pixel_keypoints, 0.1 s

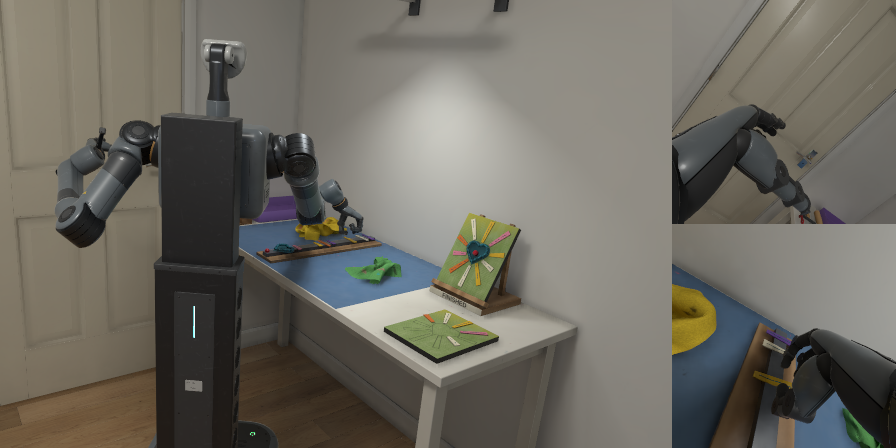R 59 44 2245, -6 96 27, 93 -5 38, 12, tips 17 27 108, 26 66 109, 6 44 75, -13 40 67. L -748 -257 1855, 41 -9 91, 88 28 -37, 96, tips 17 13 122, 29 -106 123, 6 -107 125, -18 -107 121. Camera 683, 8 -96 -27

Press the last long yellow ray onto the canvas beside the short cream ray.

R515472500509515499518514501t500500500i500499500m500500500r500500499 L250383500292391500267379500
